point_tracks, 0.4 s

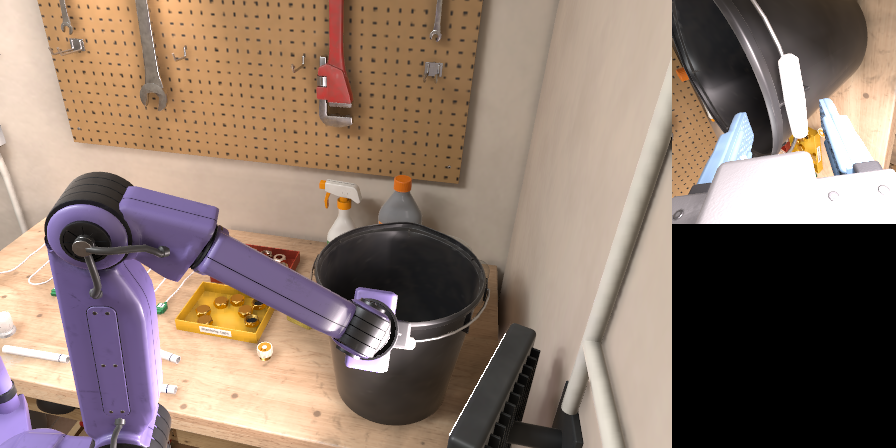R 61 149 773, 17 19 97, -15 97 -17, 64. Camera 796, 0 -85 -52
0: (369.3, 328.3, 0.657)
1: (382.5, 299.3, 0.780)
2: (374.1, 359.3, 0.766)

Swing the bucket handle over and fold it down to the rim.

0: (370.6, 325.5, 0.692)
1: (383.7, 298.3, 0.815)
2: (375.4, 355.6, 0.801)
